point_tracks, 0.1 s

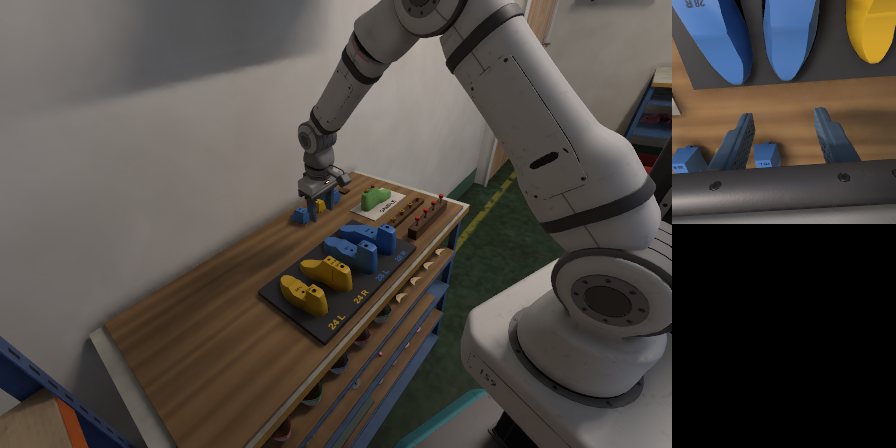R -40 -35 832, 1 74 67, -65 51 -55, 55. Base. Camera 589, -8 -81 -58
0: (318.4, 173.2, 0.751)
1: (329.6, 203.8, 0.853)
2: (310.9, 217.2, 0.811)
base: (0.000, 0.000, 0.000)

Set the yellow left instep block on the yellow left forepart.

0: (316.7, 165.6, 0.804)
1: (326.9, 195.7, 0.905)
2: (309.6, 207.8, 0.863)
